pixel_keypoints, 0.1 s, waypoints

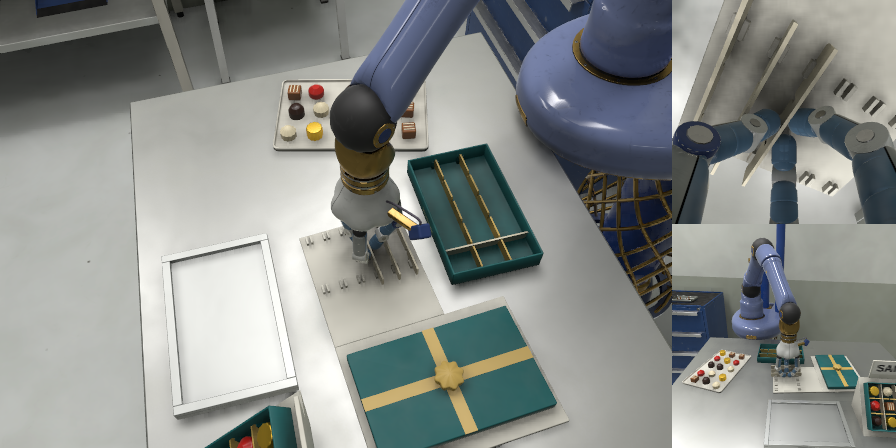R 44 29 872, 5 58 82, -95 27 -13, 8, tips 0 -12 147, 11 6 147, -11 6 147. Camera 1657, -6 -58 -82

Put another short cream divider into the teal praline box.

R528451501536525500523531501t500505500i495497500m505497500
